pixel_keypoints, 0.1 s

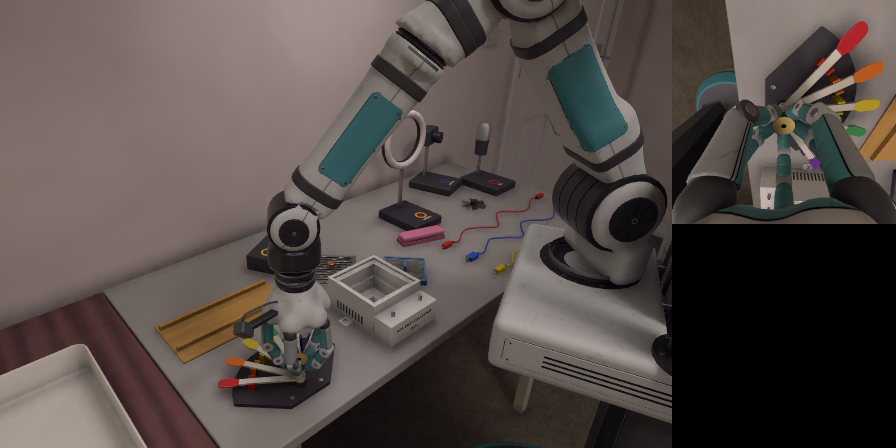R -60 218 776, 0 89 46, 14 -45 88, 21, tips 0 -18 147, 17 -5 148, 11 15 147, -12 16 148, -18 -5 146. Base. Camera 611, 0 -89 -46

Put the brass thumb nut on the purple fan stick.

R460608499457706511467691489t499514493i481510488m491484490r511480488l519505488
